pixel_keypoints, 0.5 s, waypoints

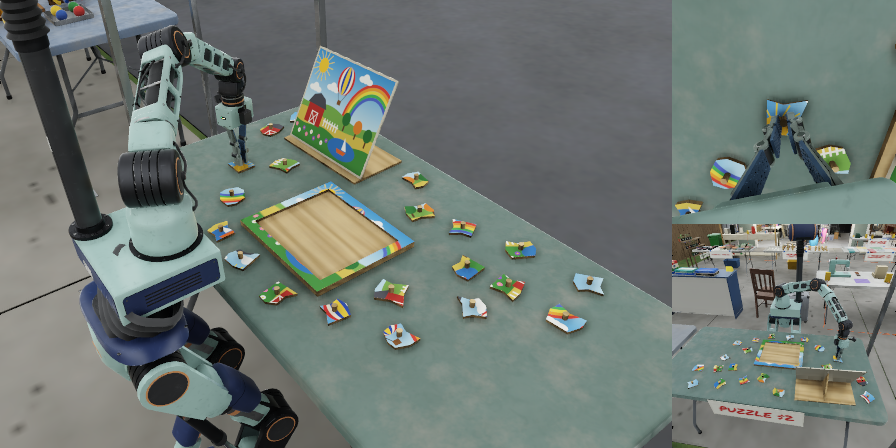R -286 -200 1947, 3 80 59, 56 -51 66, 12. Base. Camera 1019, -3 -80 -59

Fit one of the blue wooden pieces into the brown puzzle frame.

R401335490403392492407387489 B500500500
